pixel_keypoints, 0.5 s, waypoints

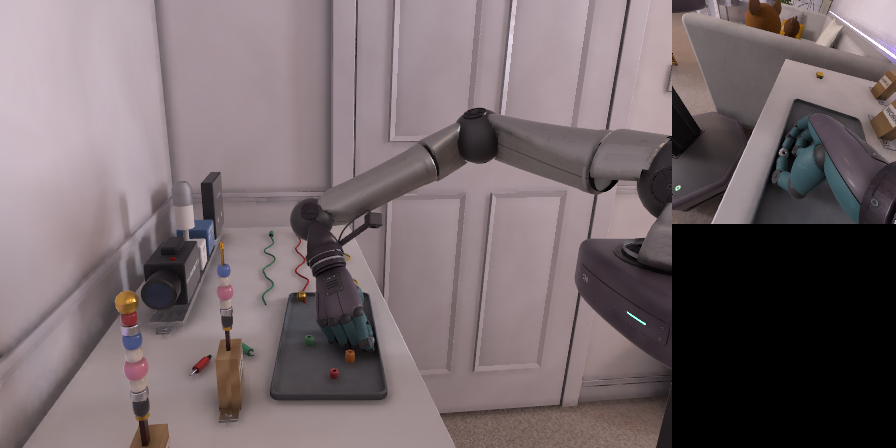R 56 199 747, 42 87 25, -1 28 -96, 4, tips 18 32 106, 18 59 108, 7 43 74, -10 40 66, -21 39 59. Base. Camera 401, 0 -96 -28

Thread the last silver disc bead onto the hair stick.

R503588501533676498534684504t500502499i500497498m500500494r500500494l501501496 B500500500
